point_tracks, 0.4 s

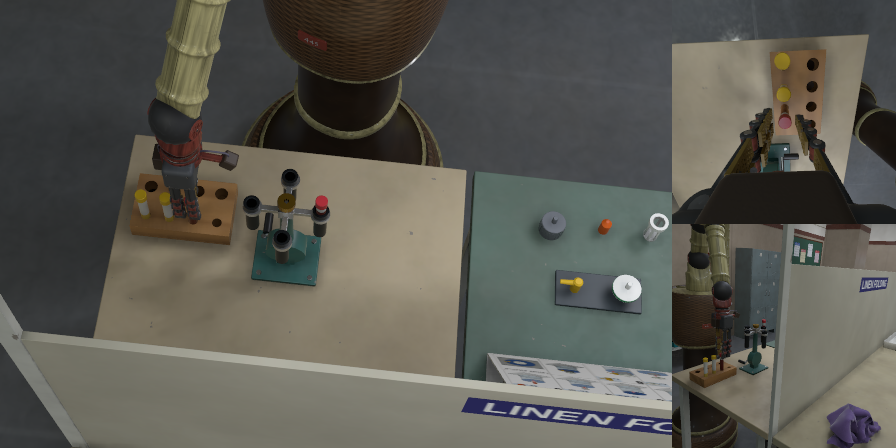R -259 -44 1981, -4 43 90, 10 -90 43, 37. Camera 1908, 4 -43 -90
0: (182.8, 165.6, 1.873)
1: (186.1, 212.3, 1.969)
2: (191.1, 183.9, 1.994)

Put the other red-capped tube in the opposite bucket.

0: (183.2, 164.9, 1.873)
1: (187.5, 205.2, 1.974)
2: (190.3, 189.4, 1.988)
